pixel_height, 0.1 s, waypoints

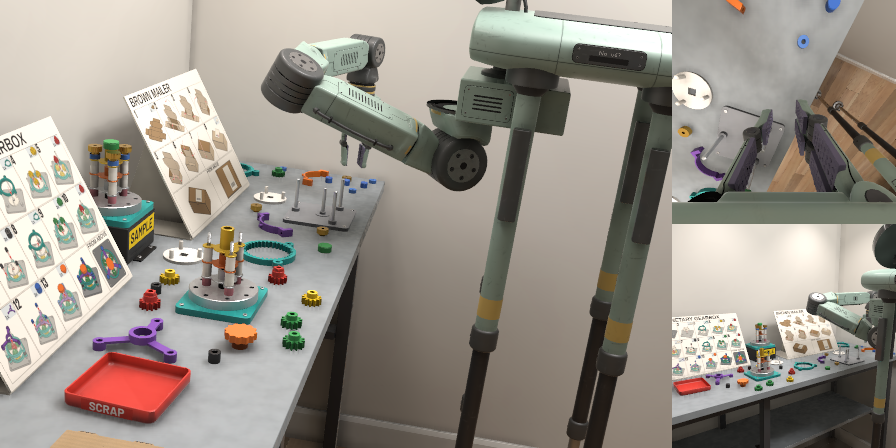R 92 488 1988, 0 100 -1, 98 0 20, 29. Base. Camera 600, 3 31 95, 99 -10 0

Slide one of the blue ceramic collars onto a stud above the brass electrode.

R354164078501503500500 B500500500
